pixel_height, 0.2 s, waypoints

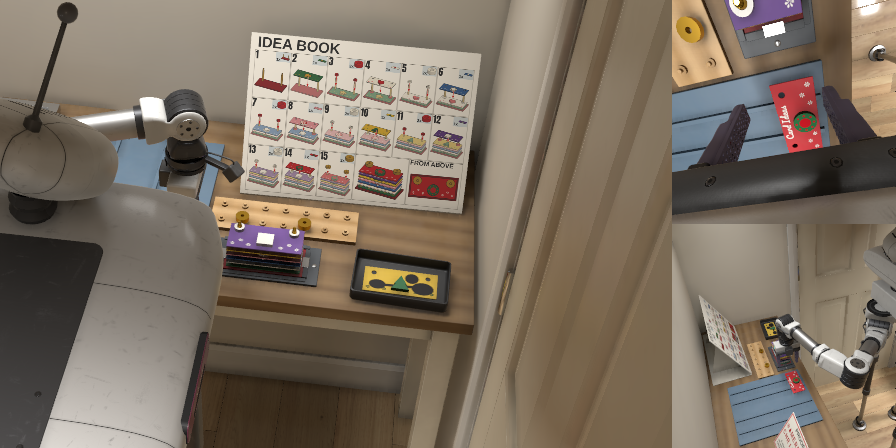R -158 1345 1402, 0 100 0, -9 0 -100, 74. Base. Camera 1434, 5 69 72, 100 -7 0

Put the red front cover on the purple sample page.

R162223072500500501499 B500500500
